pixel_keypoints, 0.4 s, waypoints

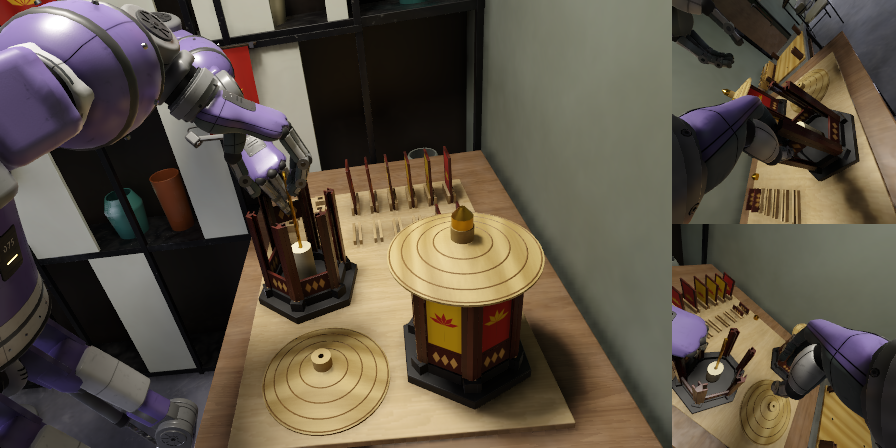R -85 -54 624, 15 83 54, 97 -22 6, 34, tips 15 22 124, 21 72 125, 4 71 125, -12 72 122. L -89 -33 828, 45 73 52, -36 -38 85, 0, tips 16 -38 124, 17 -53 126, 6 -45 64, -10 -43 57. Base. Camera 564, -15 -83 -54

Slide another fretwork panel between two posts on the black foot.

R415307500418444500455433500t500500500m500500500r500500500 L416412520450487521454495516t502491497i501508497m500500500r500500500 B500500500
